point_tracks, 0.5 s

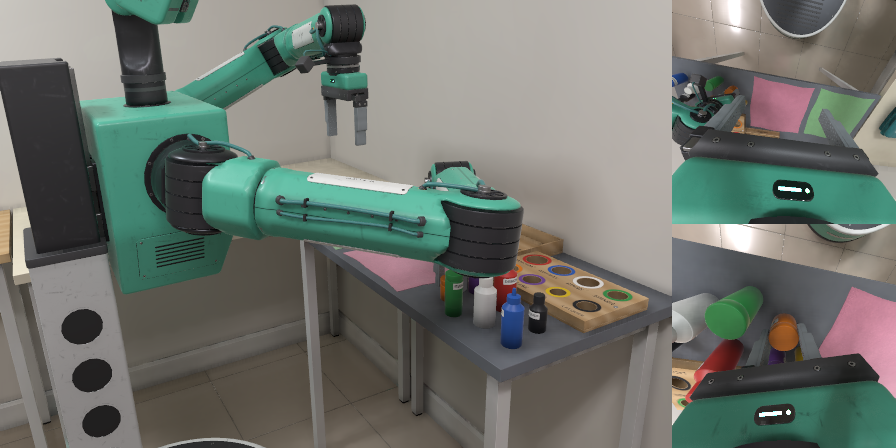R 227 115 1181, 6 94 33, -74 -18 65, 39. L 19 -180 1198, 4 94 33, -46 -28 84, 110. Base. Camera 546, -5 -94 -33
0: (450.3, 224.1, 1.142)
1: (463.0, 285.2, 1.162)
2: (437.2, 277.8, 1.201)
10: (342.3, 71.7, 1.158)
11: (330.0, 128.5, 1.253)
12: (360.8, 138.3, 1.143)
base: (0.000, 0.000, 0.000)

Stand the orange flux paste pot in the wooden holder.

0: (452.4, 206.6, 1.133)
1: (462.1, 267.9, 1.156)
2: (441.7, 262.0, 1.188)
10: (342.3, 71.7, 1.158)
11: (330.0, 128.6, 1.253)
12: (360.8, 138.3, 1.143)
